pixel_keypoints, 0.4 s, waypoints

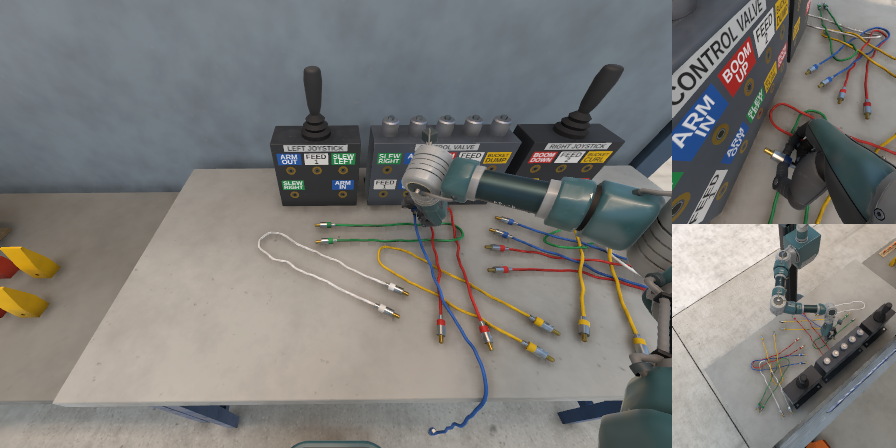R 194 -35 671, -33 22 92, 93 25 28, 1, tips 19 35 106, 18 59 108, 7 45 63, -10 43 55, -22 42 50. Base. Head 0 47. Camera 520, 0 -68 -73

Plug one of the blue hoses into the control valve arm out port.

R603455536570476532574479529t501516490i504482489m500501498r500501499l500501499 B500500500
